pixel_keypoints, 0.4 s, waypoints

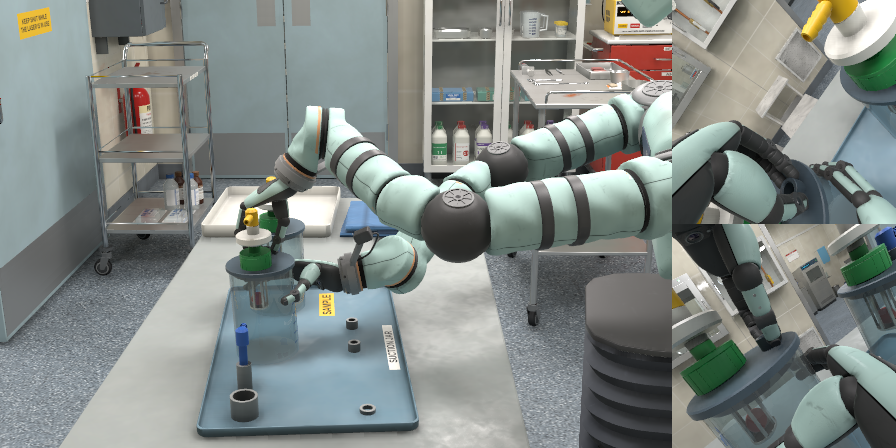R -102 102 1379, -74 41 -53, -64 -22 73, 81, tips 13 -6 103, 18 96 99, 3 96 101. L -108 35 1393, 2 97 22, 98 3 -18, 12, tips 12 -26 104, 18 -49 104, 3 -52 104. Base. Camera 620, -2 -95 -30

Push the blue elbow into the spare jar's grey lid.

R492549499451613500415588497t501522501i500481505m500488502 L423418501432533502419533499t503481494i499508497m500507498 B500500500
